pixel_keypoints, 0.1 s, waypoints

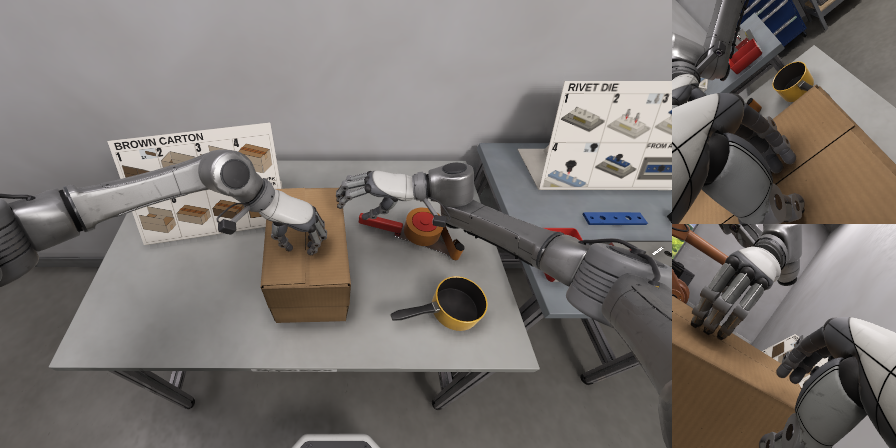R 45 -35 795, -61 44 66, -78 -46 -42, 61, tips 12 13 135, 24 88 135, 6 93 135, -11 89 131. L -79 50 722, 0 62 79, -100 0 0, 31, tips 15 -27 134, 25 -74 135, 7 -74 135, -12 -74 131. Base. Head 0 52. Camera 1588, 0 -62 -79

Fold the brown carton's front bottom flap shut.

R566430469543478481521450504t500503500i500496500m500494500r500496500 L457483507453536506473534505t500497500i500500500m500500500 B500500500 E499500
